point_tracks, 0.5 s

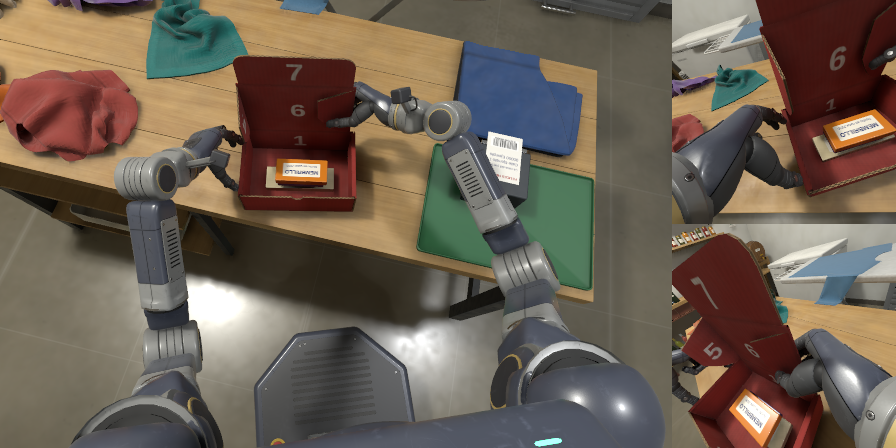R -11 -211 811, -82 37 45, -25 -92 30, 5, tips 15 40 122, 21 61 125, 4 59 125, -12 57 122, -28 58 109. L -207 -123 818, 33 27 90, 6 95 -31, 85, tips 13 1 125, 25 -99 126, 6 -98 125, -10 -40 65, -21 -40 59. Base. Camera 1610, 5 -32 -95
0: (381.0, 88.3, 0.758)
1: (331.1, 124.1, 0.807)
2: (328.1, 113.7, 0.815)
3: (0.015, 0.040, 0.122)
4: (0.021, 0.061, 0.125)
5: (0.004, 0.059, 0.125)
6: (-0.012, 0.057, 0.122)
7: (-0.028, 0.058, 0.109)
10: (195.6, 135.6, 0.710)
11: (233.3, 186.6, 0.802)
12: (234.1, 140.3, 0.834)
13: (0.013, 0.001, 0.125)
14: (0.025, -0.099, 0.126)
15: (0.006, -0.098, 0.125)
16: (-0.010, -0.040, 0.065)
17: (-0.021, -0.040, 0.059)
base: (0.000, 0.000, 0.000)

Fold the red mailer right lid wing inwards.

0: (382.3, 89.7, 0.760)
1: (333.0, 127.2, 0.808)
2: (328.9, 113.5, 0.818)
3: (0.015, 0.036, 0.123)
4: (0.020, 0.066, 0.125)
5: (0.004, 0.064, 0.125)
6: (-0.012, 0.061, 0.122)
7: (-0.028, 0.063, 0.109)
10: (201.4, 136.9, 0.725)
11: (236.4, 189.7, 0.812)
12: (238.3, 144.9, 0.850)
13: (0.015, 0.003, 0.124)
14: (0.023, -0.097, 0.126)
base: (0.000, 0.000, 0.001)
